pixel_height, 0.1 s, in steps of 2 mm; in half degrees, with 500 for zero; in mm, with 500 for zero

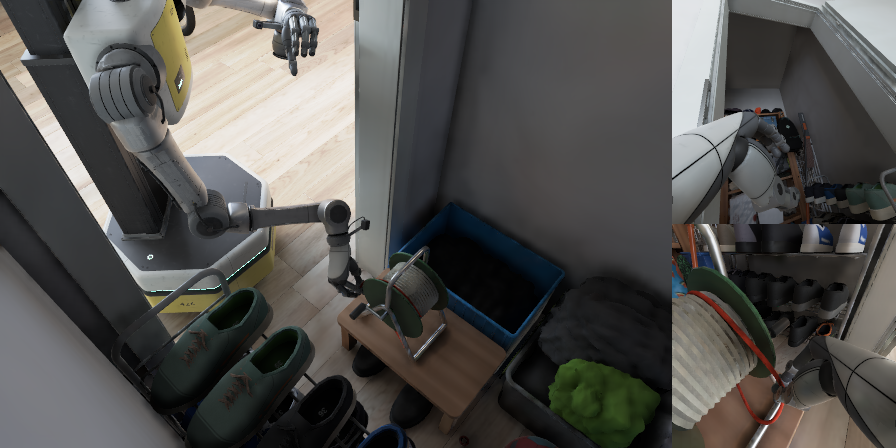R 28 1243 741, 51 84 -17, -45 9 -89, 0, tips 18 45 135, 25 52 135, 5 55 136, -11 51 132. L -110 662 985, 4 36 -93, -32 89 33, 53, tips 13 -16 134, 25 -85 136, 6 -86 135, -11 -87 131. Camera 1541, -3 79 62, 100 3 0

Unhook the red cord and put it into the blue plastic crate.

R360289149t506543476i493477487m500484491r500500500 L295059439500500500501t500500500i500500500m500500500r500500500
